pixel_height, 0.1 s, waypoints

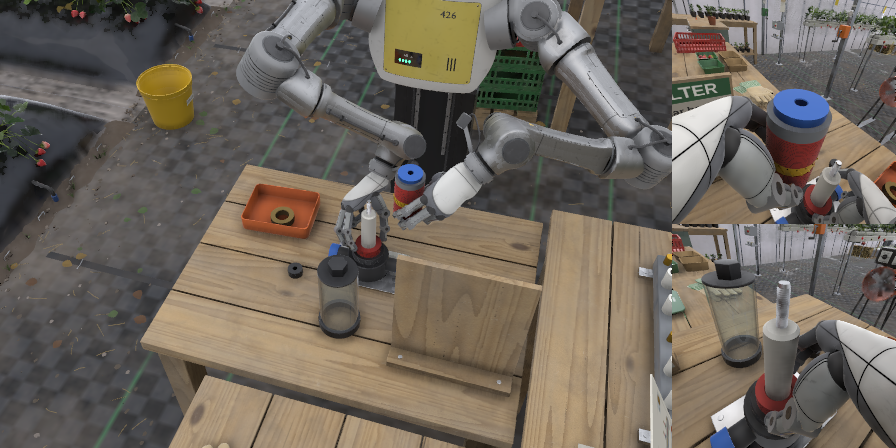R 43 1094 969, 15 86 -48, -95 0 -30, 57, tips 13 14 134, 26 87 136, 8 88 135, -11 47 60. L 123 936 915, -54 77 34, 53 -1 85, 50, tips 13 -17 134, 25 -82 136, 6 -83 135, -11 -47 60. Base. Camera 1186, -2 73 68, 100 2 0

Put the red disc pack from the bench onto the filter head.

R359213125500500500516t499492500i500508500m499507501r500497509 L382196248499500500486t508464491i498518496m500518495r500501500 B500501500
